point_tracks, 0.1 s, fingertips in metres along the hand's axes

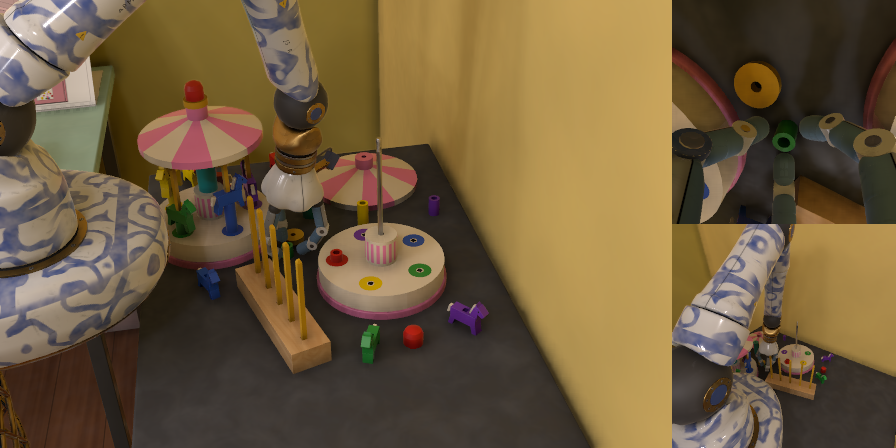R -75 30 1305, -11 78 61, 38 60 -70, 29, tips 0 -22 147, 20 11 147, -19 11 147. Base. Camera 759, -4 -84 -55
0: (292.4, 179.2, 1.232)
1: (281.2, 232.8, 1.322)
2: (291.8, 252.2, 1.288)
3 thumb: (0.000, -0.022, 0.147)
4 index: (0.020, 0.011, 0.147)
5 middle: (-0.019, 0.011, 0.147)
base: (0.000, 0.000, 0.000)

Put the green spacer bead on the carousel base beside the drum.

0: (292.5, 181.1, 1.234)
1: (282.4, 236.3, 1.321)
2: (290.9, 252.0, 1.293)
3 thumb: (0.000, -0.017, 0.147)
4 index: (0.015, 0.009, 0.147)
5 middle: (-0.013, 0.008, 0.147)
